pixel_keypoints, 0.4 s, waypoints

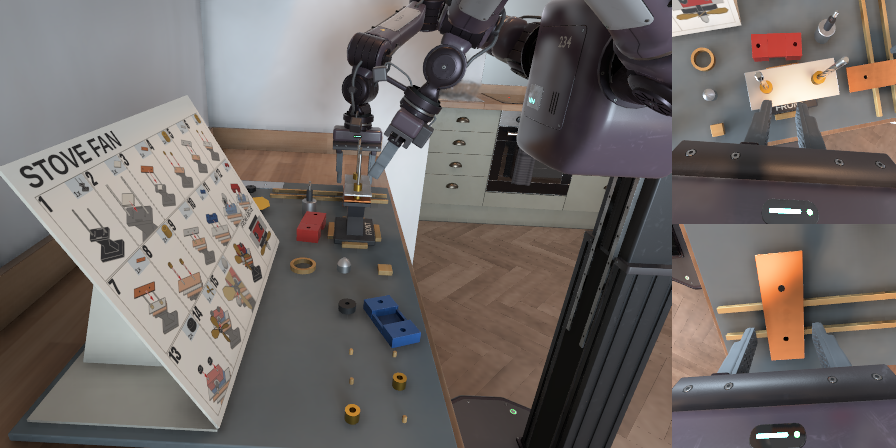R 45 -111 1036, -5 91 41, -100 -5 0, 62. L 78 -103 797, -48 74 47, 28 -38 88, 26. Base. Camera 381, 5 -91 -40

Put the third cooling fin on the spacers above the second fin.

R521357497534433497501430497 L600371319558458341552474324 B500500500
